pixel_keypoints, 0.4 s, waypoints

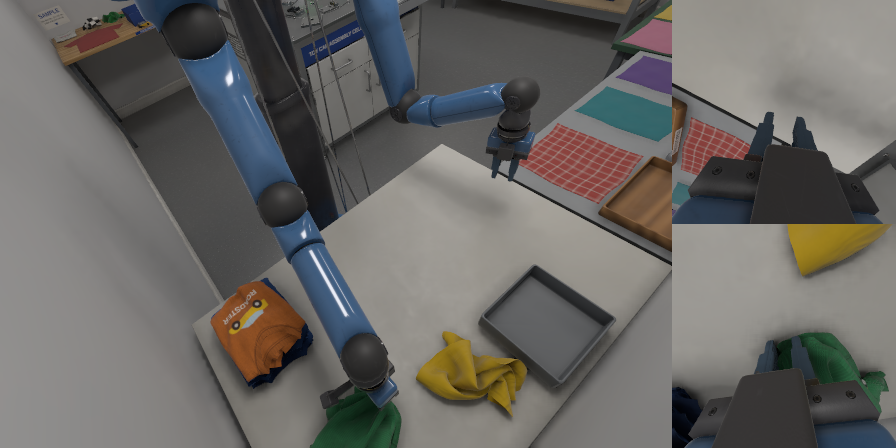R 88 360 699, 19 64 75, 60 53 -60, 23. L 447 -135 870, 21 65 73, -82 -28 49, 30. Base. Camera 796, -16 -61 -78

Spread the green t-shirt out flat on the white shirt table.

R536726499536740495546759504 L673366500 B500500500
